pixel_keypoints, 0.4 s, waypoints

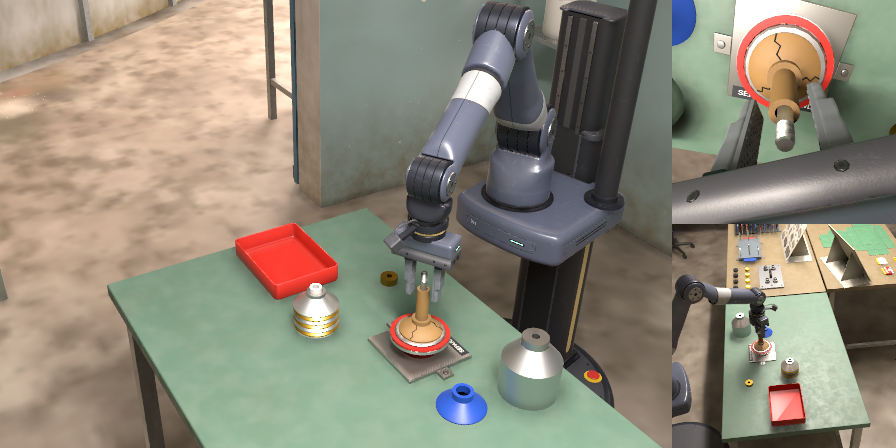R 155 118 1455, 0 86 51, -87 -25 42, 39. Camera 990, 0 -86 -52

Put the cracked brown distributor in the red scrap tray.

R590513502601605501571591501
